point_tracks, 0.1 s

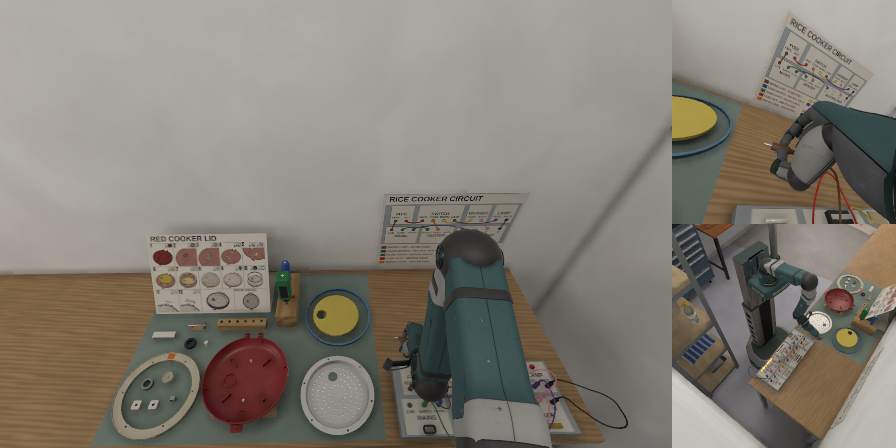R 203 347 935, -17 42 89, 36 -81 45, 1, tips 17 35 106, 18 55 109, 6 46 62. Base. Camera 1015, 0 -75 -66
0: (418.9, 334.1, 0.828)
1: (401.6, 341.6, 0.931)
2: (403.4, 334.8, 0.940)
3: (0.017, 0.035, 0.106)
4: (0.018, 0.055, 0.109)
5: (0.006, 0.046, 0.062)
base: (0.000, 0.000, 0.000)

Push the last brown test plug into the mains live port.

0: (418.0, 332.3, 0.798)
1: (404.5, 341.6, 0.900)
2: (405.4, 334.5, 0.909)
3: (0.020, 0.056, 0.093)
4: (0.023, 0.035, 0.093)
5: (0.006, 0.046, 0.063)
